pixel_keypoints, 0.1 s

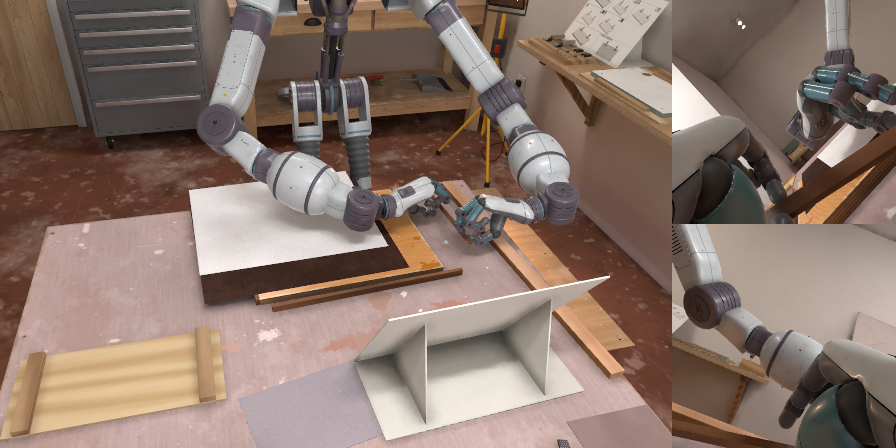R 277 -49 1561, 65 34 68, 69 -65 -32, 14, tips 21 34 153, 23 82 155, 9 54 93. L 318 33 1433, -67 72 17, 72 58 38, 4, tips 24 -40 134, 27 -72 136, 9 -55 79. Base. Camera 1678, 2 -82 -57

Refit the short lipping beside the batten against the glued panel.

R578449502596481503608466501t500500500i500500500m499500500 L660466500627521499623515501t501491497i502510495m500500500 B500500500
